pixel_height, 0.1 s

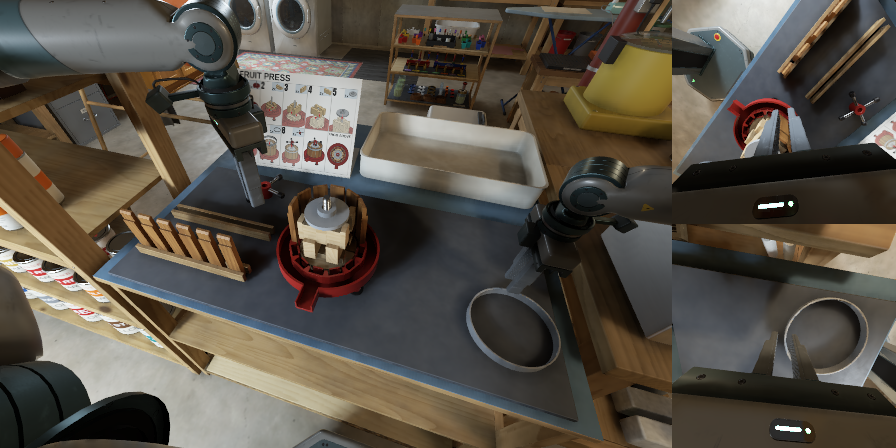R 379 523 332, 0 100 1, -29 1 -96, 24. L -154 349 410, 1 100 0, -54 0 84, 16. Base. Head 17 46. Camera 583, 0 72 69, 100 0 0

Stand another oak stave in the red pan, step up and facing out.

R513280060500500500500 L234209208500549500513 B500500500
